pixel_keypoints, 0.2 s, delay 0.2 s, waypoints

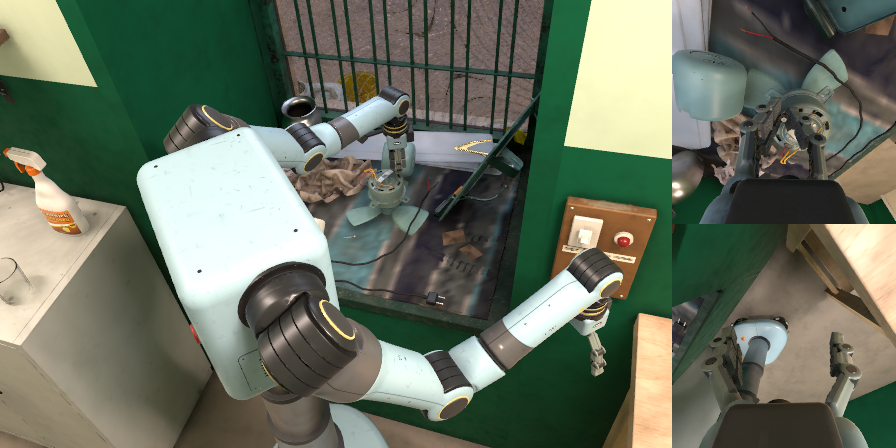R 456 235 1201, 12 67 73, 43 63 -65, 104. L 175 -157 1760, 13 67 73, 4 74 -67, 10. Camera 1342, -12 -67 -73

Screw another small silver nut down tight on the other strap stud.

R745628500 L557365501563420500556409502
